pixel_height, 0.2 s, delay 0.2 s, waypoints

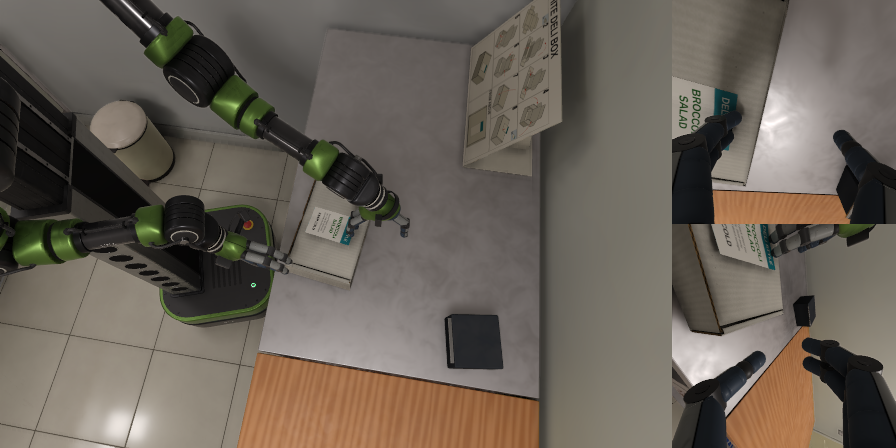R -143 917 230, 85 47 -25, 45 -88 -14, 40, tips 0 -29 146, 12 28 147, -12 28 147. L 83 978 332, 3 99 -14, 99 -5 -11, 106, tips 0 64 145, 12 -54 149, -12 -63 147. Base. Camera 1084, -2 94 34, 100 2 0

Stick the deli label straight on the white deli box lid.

R279265166500500500499t500500500i500500500m500500500 L374231089499500496501t500501500i500498501m500500500 B500500500
